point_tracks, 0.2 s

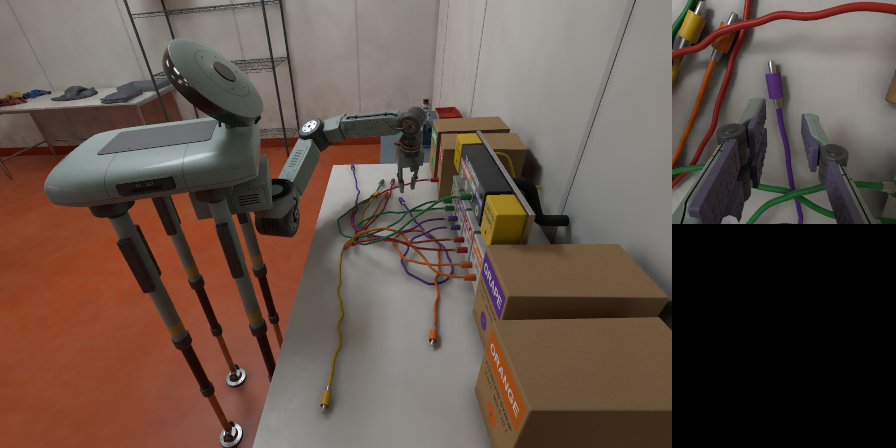R 252 -139 1221, 7 71 70, 100 -9 -2, 28. Base. Camera 682, -8 -82 -56
0: (408.6, 155.1, 1.137)
1: (399.2, 184.4, 1.221)
2: (412.8, 183.2, 1.221)
base: (0.000, 0.000, 0.000)

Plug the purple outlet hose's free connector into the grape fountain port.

0: (406.8, 157.0, 1.160)
1: (397.3, 185.9, 1.242)
2: (410.5, 184.2, 1.245)
